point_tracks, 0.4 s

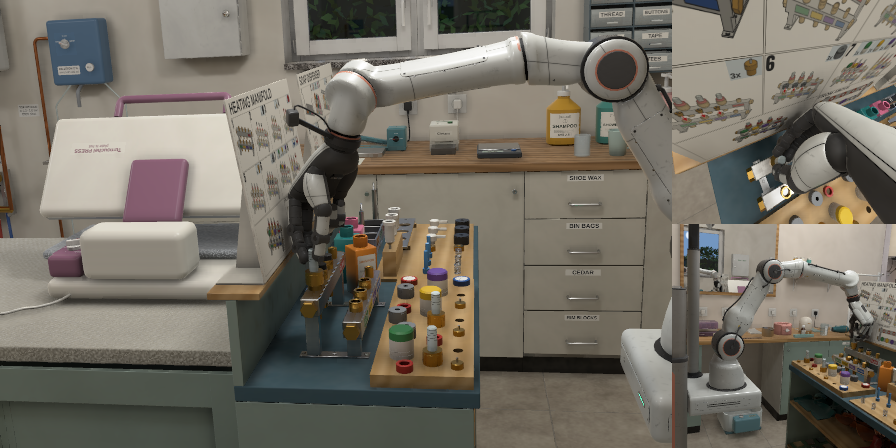R -40 50 1401, 3 99 -16, -47 16 87, 10, tips 20 51 176, 33 80 177, 8 85 178, -14 57 91, -30 56 82. Base. Camera 1435, -5 -97 -25
0: (310.5, 184.7, 1.421)
1: (316.2, 250.1, 1.388)
2: (308.5, 252.3, 1.414)
3: (0.020, 0.051, 0.176)
4: (0.033, 0.080, 0.177)
5: (0.008, 0.085, 0.178)
6: (-0.014, 0.057, 0.091)
7: (-0.030, 0.056, 0.082)
base: (0.000, 0.000, 0.000)

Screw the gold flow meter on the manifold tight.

0: (324.5, 185.0, 1.411)
1: (312.5, 251.0, 1.389)
2: (312.9, 251.7, 1.409)
3: (0.025, 0.074, 0.168)
4: (0.032, 0.071, 0.174)
5: (0.008, 0.072, 0.172)
6: (-0.014, 0.059, 0.083)
7: (-0.030, 0.058, 0.076)
